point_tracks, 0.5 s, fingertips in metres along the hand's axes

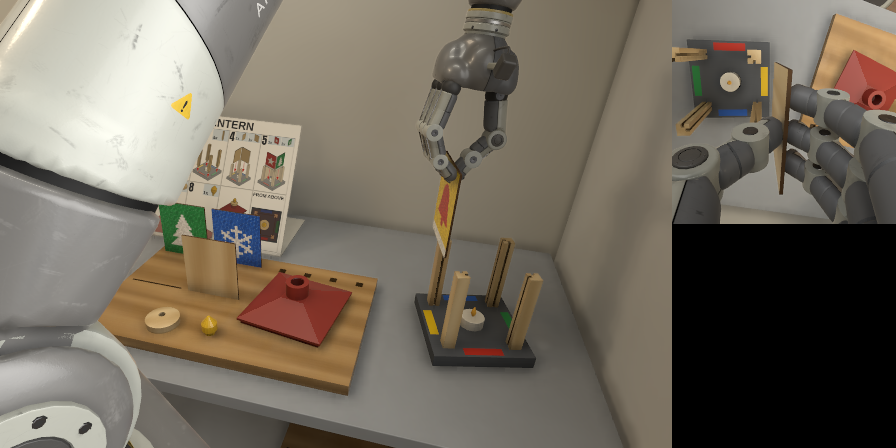R 172 -89 654, -15 93 33, -99 -14 -7, 0, tips 0 -11 176, 30 10 178, 0 9 178, -30 8 178. Camera 537, 5 -88 -46
0: (473.2, 77.5, 0.614)
1: (458.8, 163.3, 0.655)
2: (445.6, 161.3, 0.654)
3 thumb: (0.000, -0.011, 0.176)
4 index: (0.030, 0.010, 0.178)
5 middle: (0.000, 0.009, 0.178)
6 ring: (-0.030, 0.008, 0.178)

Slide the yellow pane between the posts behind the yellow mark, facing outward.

0: (489.3, 84.9, 0.612)
1: (472.5, 169.8, 0.657)
2: (459.5, 167.8, 0.655)
3 thumb: (0.000, 0.013, 0.163)
4 index: (0.030, -0.002, 0.172)
5 middle: (0.000, -0.004, 0.172)
6 ring: (-0.030, -0.005, 0.172)
